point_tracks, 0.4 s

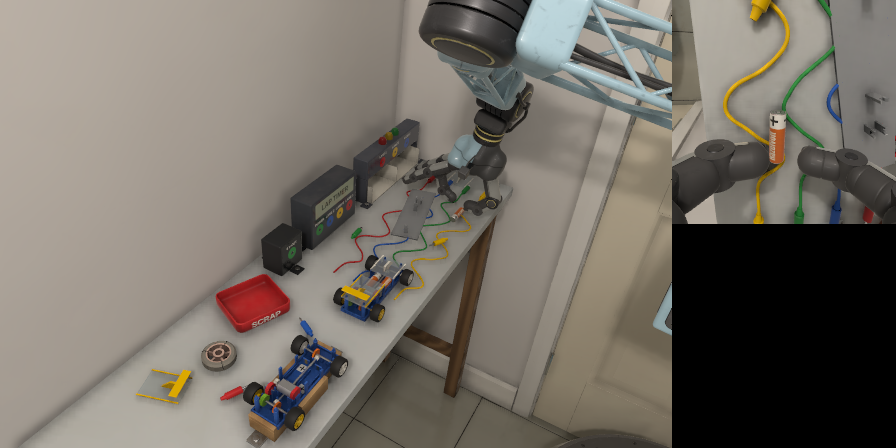R 278 -46 1260, -17 73 66, -80 -50 34, 20, tips 0 -23 158, 30 125 157, 0 20 160, -30 125 157. Camera 730, 1 -81 -58
0: (476.0, 159.7, 1.180)
1: (465.8, 206.8, 1.253)
2: (450.4, 198.3, 1.266)
3: (0.000, -0.023, 0.158)
4: (0.030, 0.125, 0.157)
5: (0.000, 0.020, 0.160)
6: (-0.030, 0.125, 0.157)

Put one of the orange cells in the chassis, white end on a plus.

0: (474.1, 166.3, 1.190)
1: (464.0, 212.6, 1.263)
2: (448.8, 204.1, 1.277)
5: (0.000, 0.021, 0.160)
